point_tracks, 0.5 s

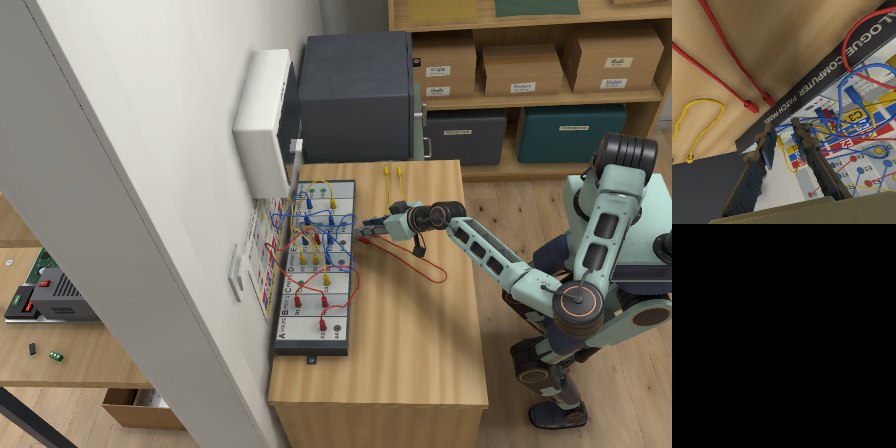R 80 9 1532, -63 10 77, -63 51 -59, 28. Base. Camera 2005, -10 -65 -75
0: (396.7, 221.7, 1.440)
1: (370.2, 221.9, 1.546)
2: (359.4, 230.9, 1.518)
base: (0.000, 0.000, 0.000)

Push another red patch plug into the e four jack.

0: (398.6, 229.2, 1.456)
1: (371.1, 226.7, 1.560)
2: (362.1, 238.6, 1.536)
